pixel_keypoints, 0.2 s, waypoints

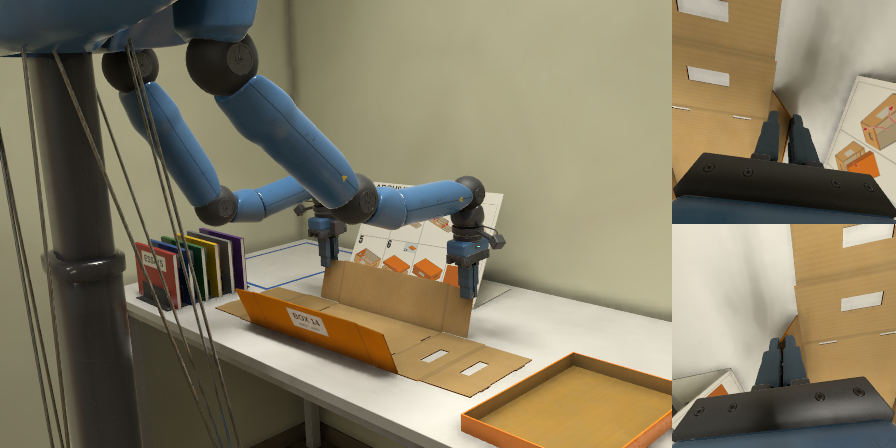R 294 151 1604, 5 97 22, -71 20 -68, 7. L -17 98 1907, 5 97 22, 71 -19 68, 17. Base. Camera 617, -5 -97 -22

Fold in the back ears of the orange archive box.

R626524494629601492624604495 L486489495491554492485557498 B500500500
